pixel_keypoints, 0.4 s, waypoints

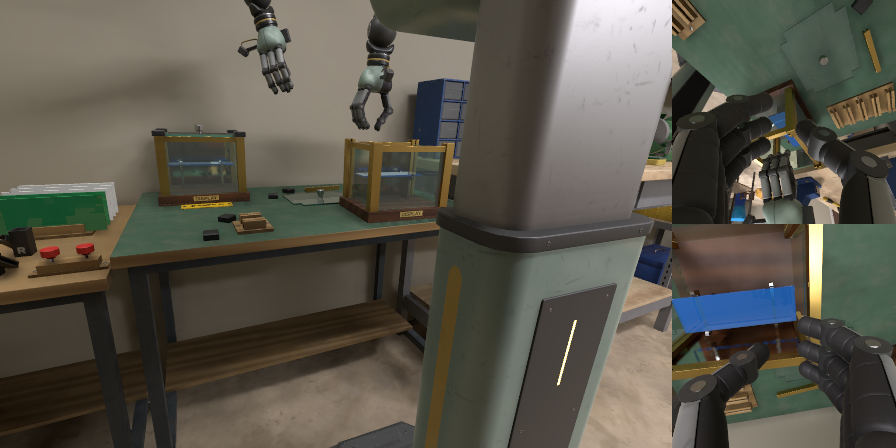R 97 -280 932, -10 96 25, -93 0 -35, 24, tips 0 -22 145, 23 20 146, 0 20 147, -23 20 146. L -144 -386 932, 27 93 25, 19 -31 93, 21, tips 0 20 144, 23 -19 146, 0 -19 146, -23 -19 146. Base. Camera 1027, 3 -96 -29

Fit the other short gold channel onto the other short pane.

R540284510540353507529350510t500500500i500500500m500500499r500499500 L437228510453296513447294505t500503501i500499501m500498501r500498501 B571434426
